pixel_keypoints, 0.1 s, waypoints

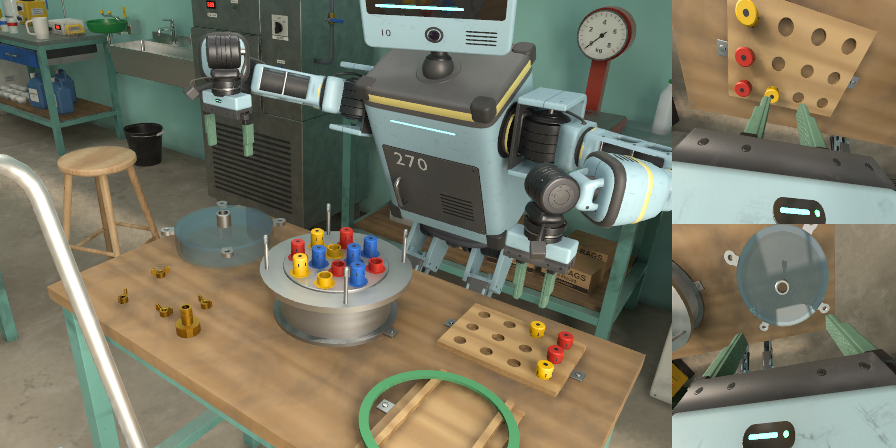R -244 -181 1349, -1 90 43, -79 -28 55, 110. L 352 129 1062, -2 90 43, -80 -28 54, 37. Base. Camera 1522, 1 -90 -43

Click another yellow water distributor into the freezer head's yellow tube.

R390303500414390500375373500 L713533507686612507717628507 B500500500
